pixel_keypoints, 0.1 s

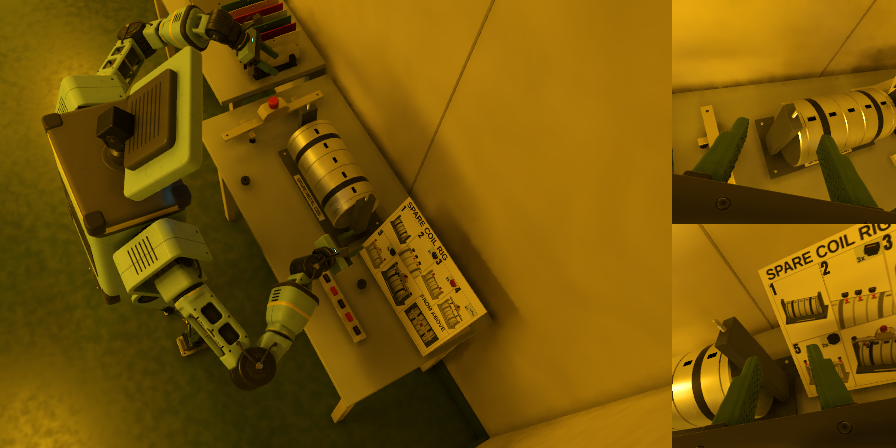R 55 52 1713, 65 -33 68, 54 84 -10, 42. L -193 -500 1799, 69 35 63, 4 86 -52, 65. Base. Camera 1826, 9 -43 -90

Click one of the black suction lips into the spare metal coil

R487552522507523527517550525 L403236508433280513432250511 B500500500
